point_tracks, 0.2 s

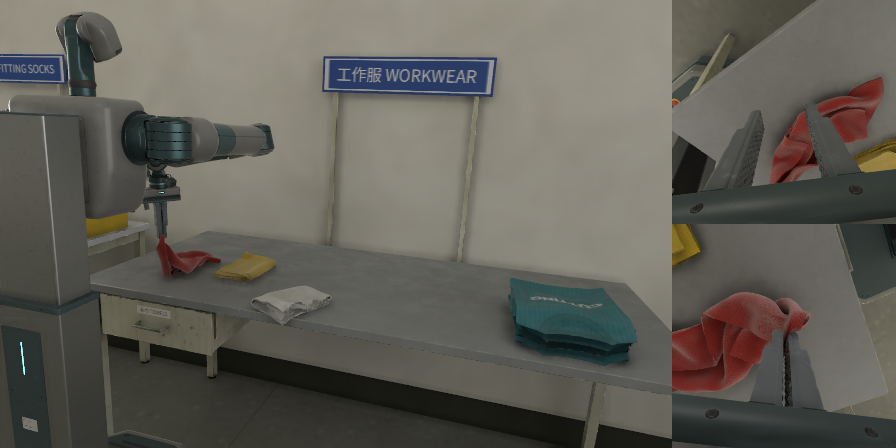R -605 36 1594, -3 97 24, -77 13 -63, 4. L -774 -63 1807, 19 98 8, 68 -19 71, 46. Base. Camera 1375, 5 -97 -22
0: (158.9, 199.5, 1.565)
1: (164.3, 232.9, 1.602)
2: (157.5, 233.9, 1.587)
10: (131.6, 177.1, 1.798)
11: (146.7, 205.7, 1.830)
12: (130.2, 208.5, 1.783)
base: (0.000, 0.000, 0.000)

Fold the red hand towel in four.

0: (156.3, 205.9, 1.552)
1: (161.1, 239.6, 1.587)
2: (155.3, 240.5, 1.574)
10: (133.3, 178.0, 1.797)
11: (148.0, 206.7, 1.832)
12: (131.4, 209.6, 1.786)
